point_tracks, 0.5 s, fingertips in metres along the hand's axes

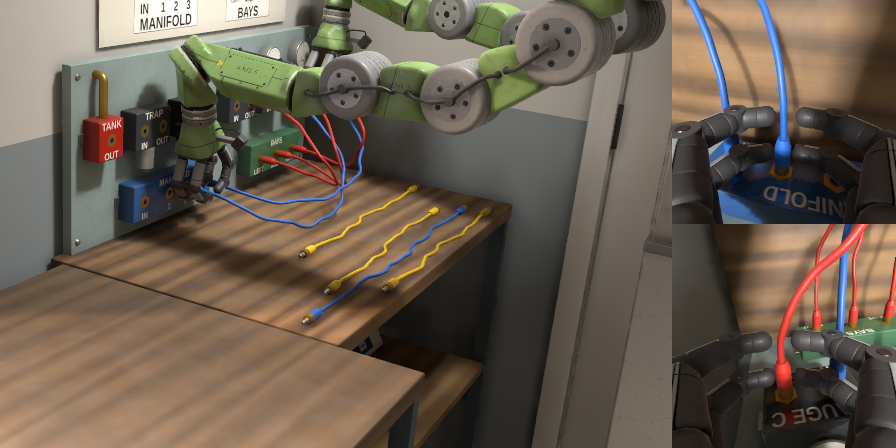R -22 -283 2092, -15 96 24, -51 14 -85, 14, tips 18 -16 130, 18 13 129, -18 16 130, -18 -16 130. L -236 -50 1742, -1 87 50, -44 45 -78, 14, tips 18 16 130, 18 -14 130, -18 -16 130, -18 16 130. Base. Camera 589, 9 -94 -32
0: (332.6, 36.5, 2.063)
1: (328.6, 92.1, 2.106)
2: (320.5, 92.5, 2.078)
3 thumb: (0.018, -0.016, 0.130)
4 index: (0.018, 0.013, 0.129)
5 middle: (-0.018, 0.016, 0.130)
6 ring: (-0.018, -0.016, 0.130)
10: (199.8, 134.5, 1.682)
11: (198.9, 199.3, 1.729)
12: (209.2, 191.3, 1.755)
13 thumb: (0.018, 0.016, 0.130)
14 index: (0.018, -0.014, 0.130)
15 middle: (-0.018, -0.016, 0.130)
16 ring: (-0.018, 0.016, 0.130)
base: (0.000, 0.000, 0.000)

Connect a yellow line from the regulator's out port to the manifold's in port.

0: (338.6, 27.1, 2.054)
1: (335.6, 83.2, 2.100)
2: (325.2, 83.4, 2.065)
3 thumb: (0.018, -0.019, 0.131)
4 index: (0.018, 0.019, 0.131)
5 middle: (-0.018, 0.019, 0.130)
6 ring: (-0.018, -0.019, 0.130)
10: (203.3, 126.1, 1.670)
11: (201.3, 192.8, 1.713)
12: (214.0, 182.7, 1.747)
13 thumb: (0.018, 0.020, 0.131)
14 index: (0.018, -0.020, 0.131)
15 middle: (-0.018, -0.020, 0.131)
16 ring: (-0.018, 0.020, 0.131)
